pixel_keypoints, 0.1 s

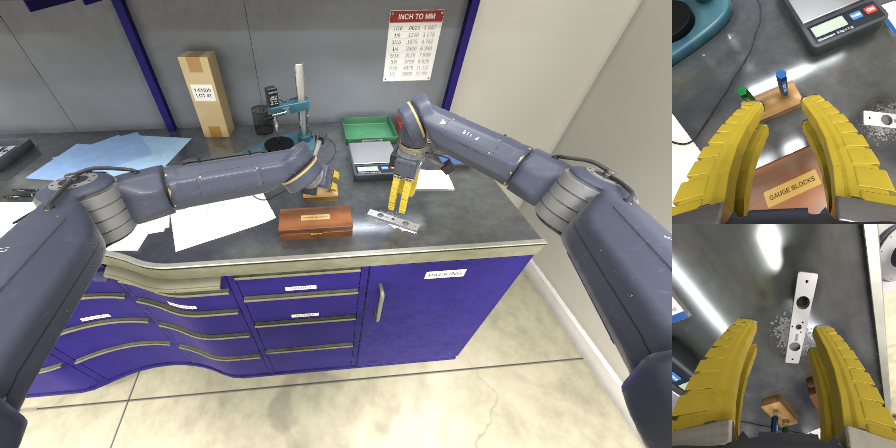R 185 -66 812, 0 72 70, -45 62 -64, 60. L -36 -121 815, 18 -3 98, 97 17 -17, 39. Camera 588, 0 -71 -70

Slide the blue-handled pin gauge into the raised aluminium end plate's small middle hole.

R572409500568453497560475503 L475426500495437501478433499
